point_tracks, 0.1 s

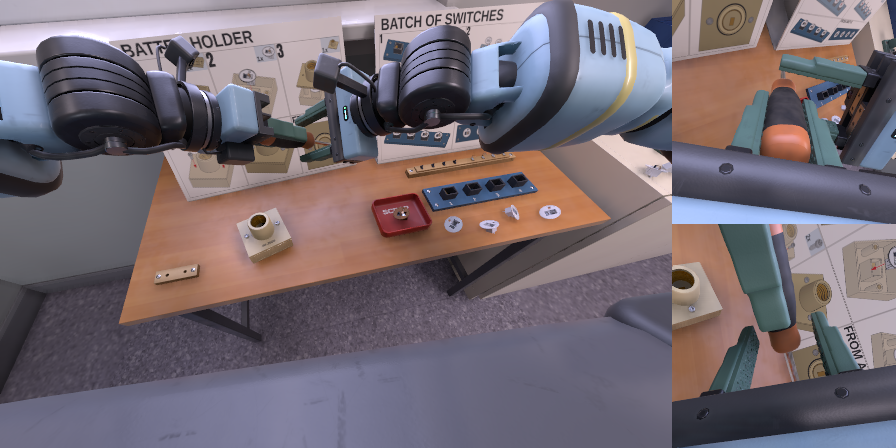R -50 -141 383, -73 4 68, -13 -99 -9, 49. L -71 -136 360, 63 -14 76, 76 -3 -64, 29. Camera 425, 0 -54 -84
0: (364.2, 112.3, 0.301)
1: (308.3, 159.5, 0.386)
2: (302.5, 117.3, 0.380)
10: (209.7, 121.8, 0.269)
11: (300.2, 132.4, 0.344)
12: (280.3, 140.8, 0.376)

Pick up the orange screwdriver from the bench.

0: (371.9, 109.0, 0.293)
1: (313.0, 157.9, 0.377)
2: (307.1, 114.7, 0.371)
10: (209.4, 121.7, 0.268)
11: (294.1, 134.8, 0.353)
12: (285.5, 138.4, 0.366)
